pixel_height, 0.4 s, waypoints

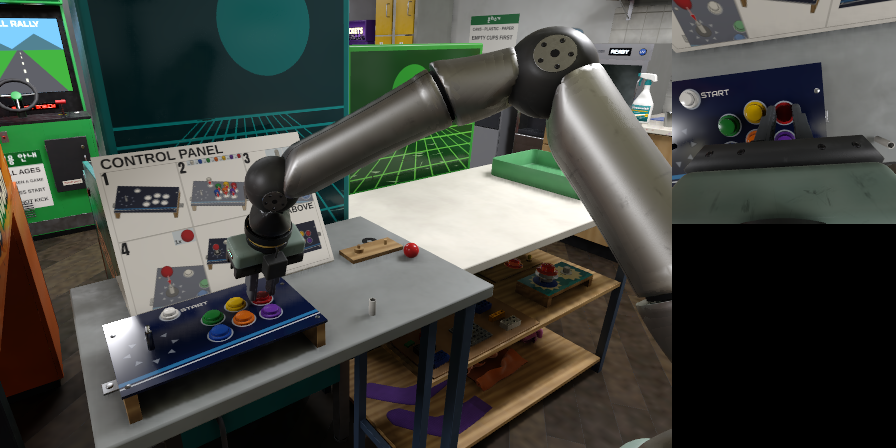R -129 387 650, -19 93 33, 86 0 51, 23. Base. Camera 456, 0 38 92, 100 1 0

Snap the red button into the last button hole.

R260287073500500500515 B500500500
